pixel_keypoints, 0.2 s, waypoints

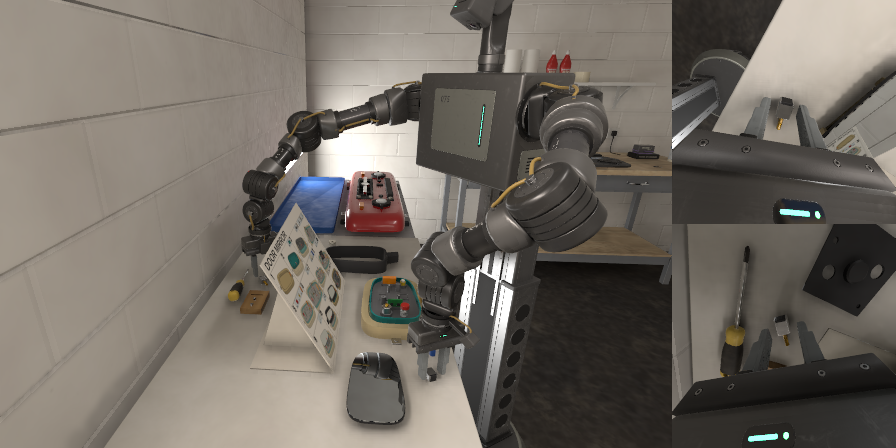R -234 150 1262, 0 94 35, 86 -18 48, 37. L 210 320 864, 0 94 35, -94 11 -31, 37. Base. Camera 625, 0 -94 -35

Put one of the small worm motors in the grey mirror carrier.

R424517500 L599648502583721502605712502
